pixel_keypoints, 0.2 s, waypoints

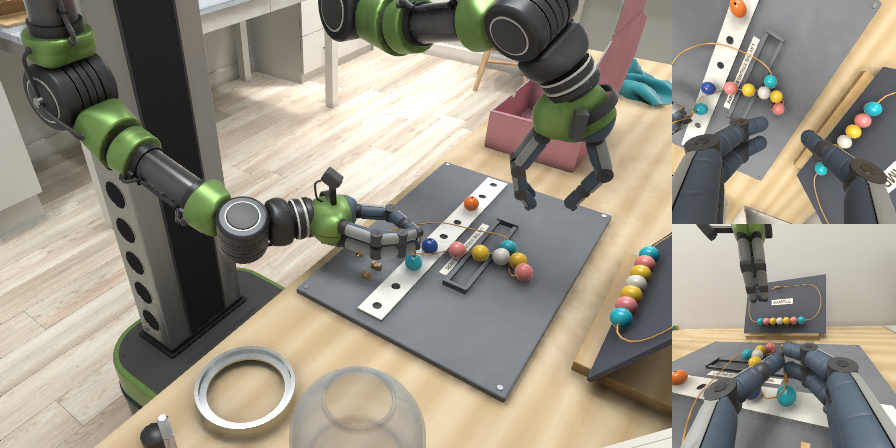R 103 15 760, 94 20 -28, -35 55 -76, 0, tips 0 -8 145, 12 7 146, -12 7 147. L 278 -36 705, 0 81 59, 98 12 -17, 34, tips 0 26 145, 12 -25 146, -12 -25 146. Base. Camera 523, 0 -81 -59

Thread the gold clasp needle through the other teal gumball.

R493497507573517508570529508t500504498i500495498m500496498 L736328500736461499689454500t500501500i500500500m500500500 B500500500
